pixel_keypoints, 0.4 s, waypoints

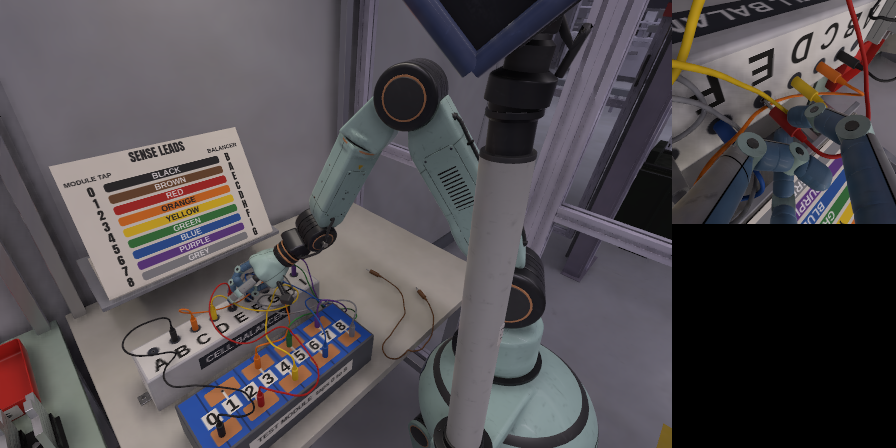R -236 167 842, -76 62 19, -61 -60 -51, 20, tips 0 28 103, 12 5 145, -12 6 145. Base. Camera 742, 3 -84 -54

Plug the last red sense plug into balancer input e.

R437566509403615504395607513t500500500i490499496m510499495 B500500500
